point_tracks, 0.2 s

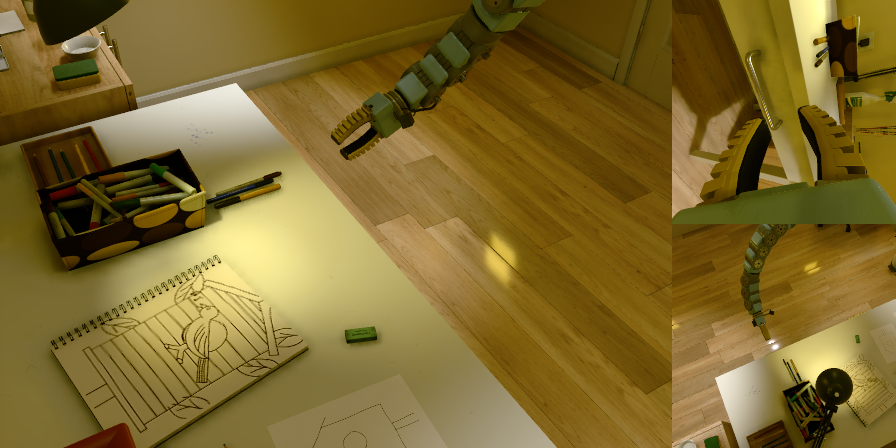R 11 -164 1479, -79 61 -5, -38 -55 -75, 36. Camera 947, -1 -75 -66
0: (384.7, 111.6, 1.485)
1: (344.9, 153.8, 1.500)
2: (335.1, 137.3, 1.459)

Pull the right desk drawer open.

0: (384.3, 118.3, 1.496)
1: (344.8, 160.1, 1.511)
2: (335.2, 144.1, 1.470)
